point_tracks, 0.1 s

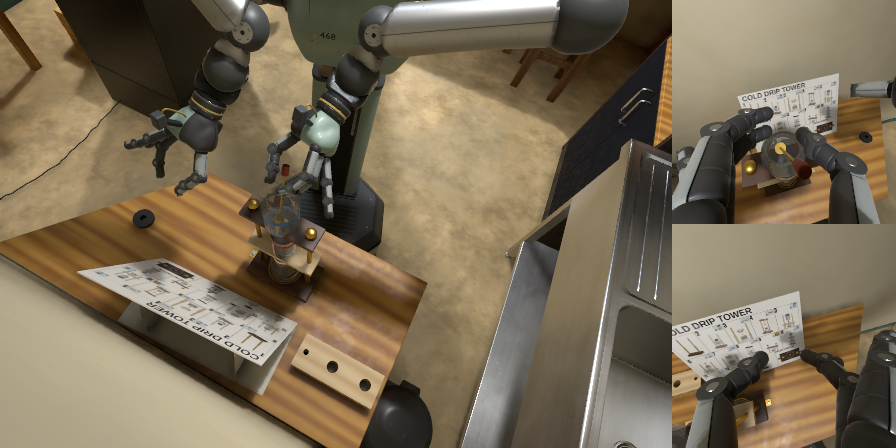R -314 -86 733, -54 77 33, -76 -62 21, 36, tips 0 -27 145, 23 99 132, 0 26 146, -23 103 129. L -101 -75 698, -59 79 13, -73 -60 34, 26, tips 0 22 145, 23 -21 147, 0 -21 147, -23 -103 129. Base. Camera 1039, 9 -46 -89
0: (197.1, 124.2, 0.694)
1: (180.3, 186.8, 0.728)
2: (160.7, 169.3, 0.739)
3: (0.000, -0.027, 0.145)
4: (0.023, 0.099, 0.132)
5: (0.000, 0.026, 0.146)
6: (-0.023, 0.103, 0.129)
10: (318.4, 127.2, 0.682)
11: (271.2, 174.7, 0.706)
12: (288.3, 189.0, 0.691)
13: (0.000, 0.022, 0.145)
14: (0.023, -0.021, 0.147)
15: (0.000, -0.021, 0.147)
16: (-0.023, -0.103, 0.129)
base: (0.000, 0.000, 0.000)

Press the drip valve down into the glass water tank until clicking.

0: (197.1, 124.2, 0.694)
1: (180.3, 186.9, 0.728)
2: (160.6, 169.3, 0.739)
4: (0.023, 0.103, 0.128)
6: (-0.023, 0.102, 0.129)
10: (318.8, 123.3, 0.675)
11: (271.1, 171.4, 0.699)
12: (288.4, 185.7, 0.683)
13: (0.000, 0.023, 0.145)
